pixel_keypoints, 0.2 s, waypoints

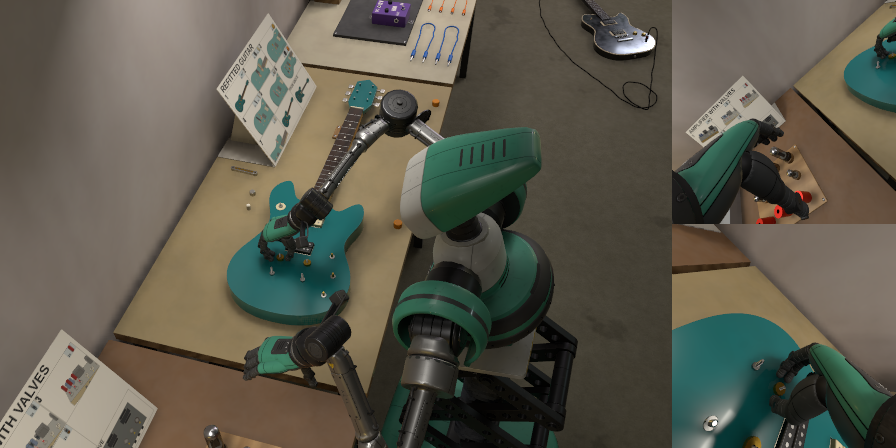R -147 82 1754, 3 66 75, -99 -9 11, 27, tips 17 25 124, 24 67 125, 6 67 125, -10 40 62, -21 40 57. L -99 284 1295, 3 68 74, 93 24 -26, 96, tips 15 12 123, 21 -106 124, 4 -106 125, -13 -107 122, -28 -104 102. Base. Camera 1400, -3 -68 -74

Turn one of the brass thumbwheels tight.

R438501502454541506433551497t497498501i500500500m500500500r499500501l500500502 L442668500475733500420706500 B500500500
